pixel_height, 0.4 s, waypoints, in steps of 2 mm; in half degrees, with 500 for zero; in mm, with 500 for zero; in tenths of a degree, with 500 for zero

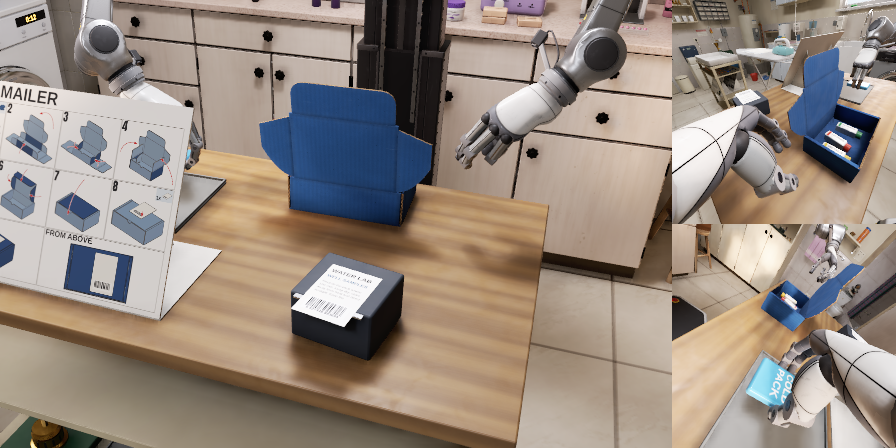R -297 544 1153, 1 100 -1, 95 -1 -31, 55, tips 12 12 134, 26 83 135, 7 84 135, -11 46 61. L 239 468 1024, -34 87 37, 73 0 68, 41, tips 14 -22 134, 26 -79 136, 7 -80 135, -10 -44 72. Base. Camera 1410, 1 51 86, 100 -1 0

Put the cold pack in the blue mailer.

R207147441500500500485t500519498i499491499m500491498r500500499 L476151471500500500501t500500500m500500500r500500500 B500500500
